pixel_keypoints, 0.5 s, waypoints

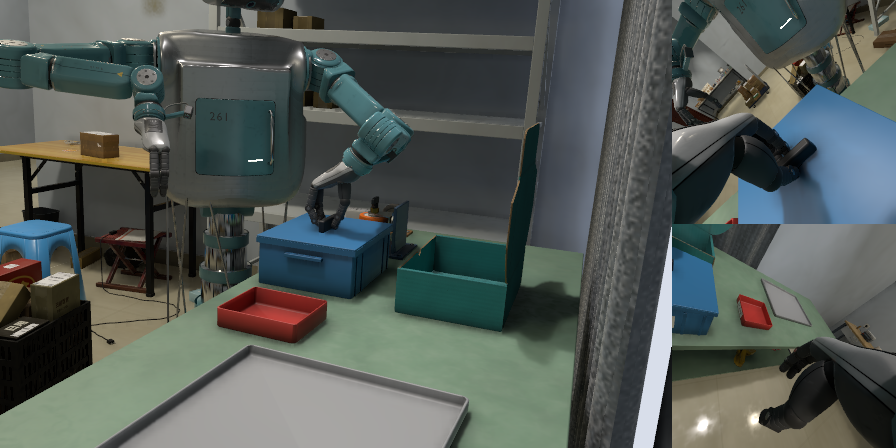R -360 -76 1323, -5 97 22, 30 23 -92, 60, tips 15 9 124, 21 84 125, 4 84 125. L -15 -3 1383, -6 98 20, 93 12 -34, 9, tips 16 -35 124, 21 -58 125, 4 -59 125. Base. Camera 1229, 5 -97 -23

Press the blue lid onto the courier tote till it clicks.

R323354498322438501324449496t500500500m500500500 L495409499496494501488492499t500487496i499507498m500504499 B500500500
